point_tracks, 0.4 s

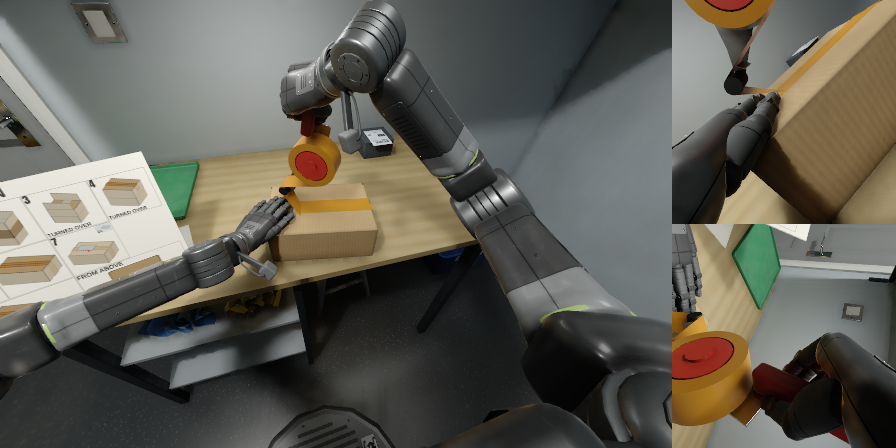R -48 -216 502, 9 -11 99, -100 -4 9, 11, tips 25 36 123, 18 65 126, 3 58 124, -12 55 119, -27 56 108. L -154 37 657, 14 31 94, -30 92 -26, 28, tips 50 -105 75, 27 -144 97, 4 -153 102, -18 -145 98, -40 -123 85. Base. Head -17 43. Camera 549, 2 -69 -72
0: (296.0, 89.6, 0.384)
1: (318.6, 114.7, 0.501)
2: (303.3, 114.7, 0.504)
3: (0.025, 0.036, 0.123)
4: (0.018, 0.065, 0.126)
5: (0.003, 0.058, 0.124)
6: (-0.012, 0.055, 0.119)
7: (-0.027, 0.056, 0.108)
10: (256.2, 223.1, 0.545)
11: (272.6, 246.1, 0.651)
12: (279.3, 228.9, 0.664)
13: (0.050, -0.105, 0.075)
14: (0.027, -0.144, 0.097)
15: (0.004, -0.153, 0.102)
16: (-0.018, -0.145, 0.098)
17: (-0.040, -0.123, 0.085)
base: (0.000, 0.000, 0.000)
head: (-0.302, 0.757)

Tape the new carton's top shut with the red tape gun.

0: (369.6, 81.2, 0.386)
1: (359.9, 111.6, 0.506)
2: (350.3, 108.5, 0.504)
3: (0.018, 0.064, 0.109)
4: (0.020, 0.037, 0.114)
5: (0.004, 0.051, 0.120)
6: (-0.012, 0.055, 0.120)
7: (-0.027, 0.057, 0.108)
10: (257.5, 225.4, 0.553)
11: (273.8, 246.7, 0.660)
12: (278.5, 235.0, 0.670)
13: (0.049, -0.106, 0.075)
14: (0.026, -0.140, 0.101)
15: (0.004, -0.147, 0.109)
16: (-0.018, -0.142, 0.101)
head: (-0.301, 0.757)
